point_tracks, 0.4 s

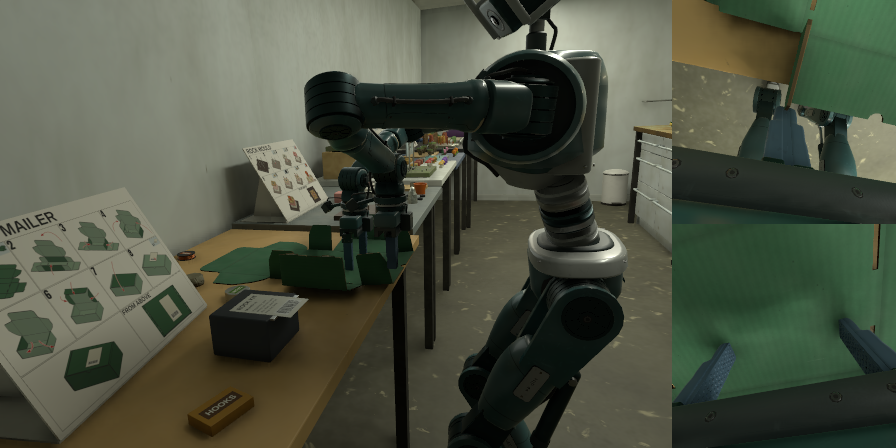R 54 90 1214, 5 97 24, 34 -24 91, 109. L 125 85 1018, 7 97 23, 34 -24 91, 0. Base. Camera 393, -6 -97 -24
0: (353.6, 212.7, 1.185)
1: (347.8, 265.2, 1.155)
2: (362.7, 250.0, 1.272)
10: (389.6, 208.5, 0.991)
11: (392.7, 260.3, 1.027)
12: (390.6, 263.2, 1.009)
base: (0.000, 0.000, 0.000)

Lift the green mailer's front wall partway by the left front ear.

0: (353.9, 220.2, 1.190)
1: (348.4, 272.8, 1.160)
2: (363.2, 256.7, 1.278)
10: (367.0, 195.8, 1.000)
11: (370.8, 247.6, 1.037)
12: (368.3, 250.2, 1.019)
